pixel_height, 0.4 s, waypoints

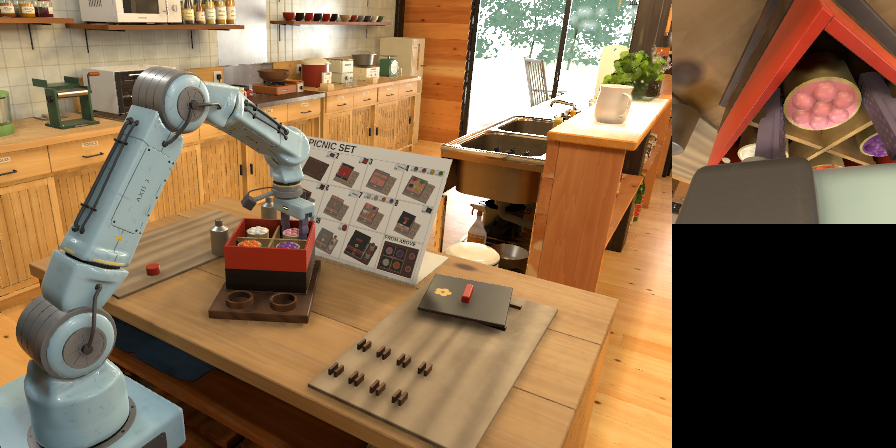R -103 459 1148, 0 100 0, 66 0 -75, 53. Base. Camera 563, 1 36 93, 100 -2 0

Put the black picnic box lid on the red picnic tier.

R286221128500501500500 B500500500
